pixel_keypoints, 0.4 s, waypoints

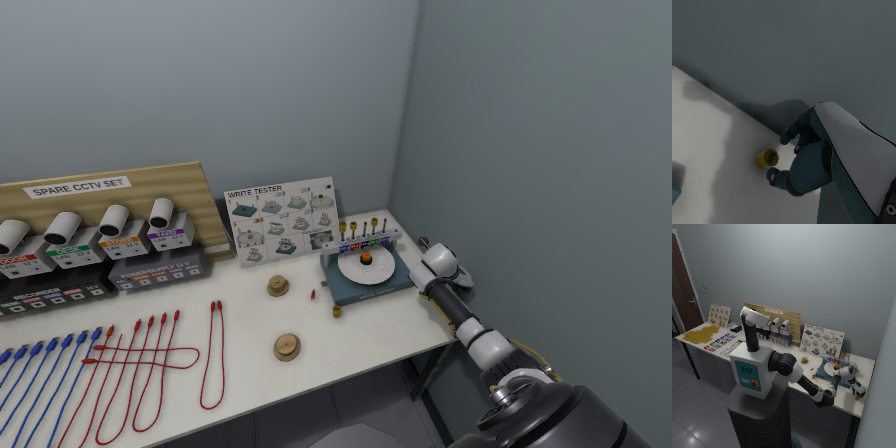R 378 221 820, 0 78 62, 96 -18 23, 21, tips 15 22 125, 15 72 126, 6 44 74, -10 40 66, -21 39 59. Base. Camera 736, 0 -78 -62

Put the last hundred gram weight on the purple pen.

R619568524604605523613601520t500507500i500495500m500500500r500500500l500500500 B500500500
